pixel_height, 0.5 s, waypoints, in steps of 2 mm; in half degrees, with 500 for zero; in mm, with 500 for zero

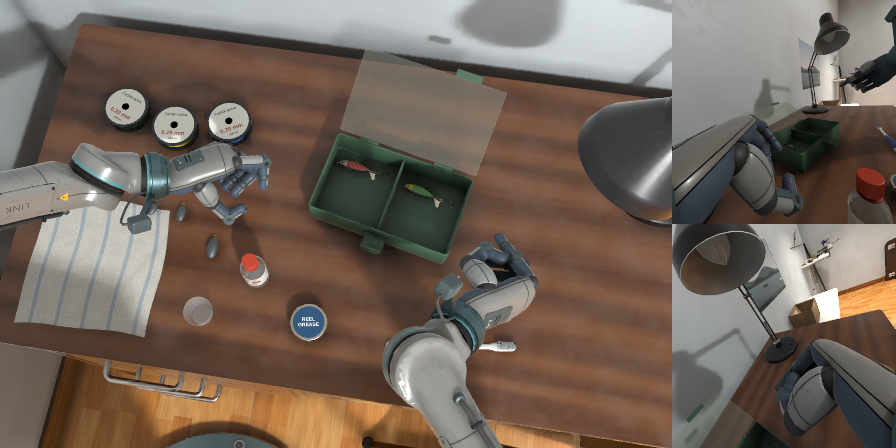R 203 825 240, 3 46 89, 99 11 -9, 0, tips 22 45 80, 18 50 119, 6 36 86, -9 32 78, -20 32 71. L -118 908 326, 61 75 -26, -71 36 -61, 15, tips 16 -23 105, 17 -71 104, 6 -36 85, -9 -31 77, -18 -32 69. Camera 1721, 0 95 30, 100 1 0

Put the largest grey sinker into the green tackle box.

R500245448499498498500t499500500i500500500m500500501r500499500l500500501 L235210403517531525501t500499500i499499501m500499501r500500501l501500501
